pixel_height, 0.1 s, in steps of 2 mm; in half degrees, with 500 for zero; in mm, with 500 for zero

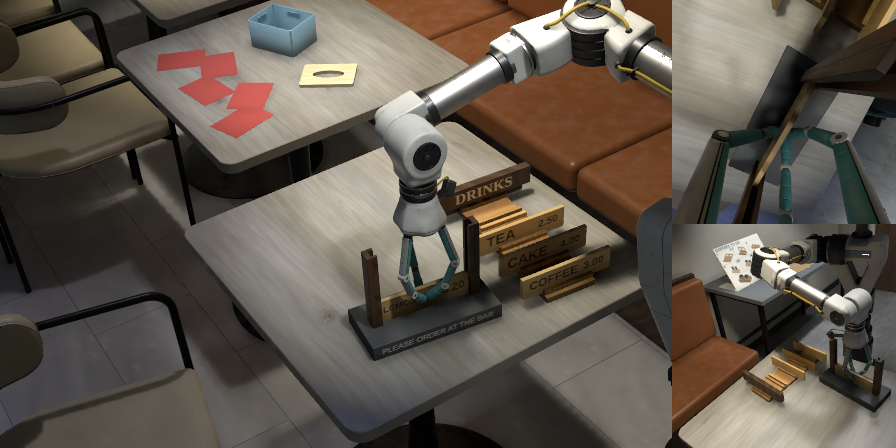R 40 1192 1371, 0 100 -3, 35 -3 -94, 7, tips 0 -14 199, 7 6 198, -4 6 199. Camera 2005, -5 60 80, 100 9 0

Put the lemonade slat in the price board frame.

R423293406500500500515t500491500i508504501m487506500
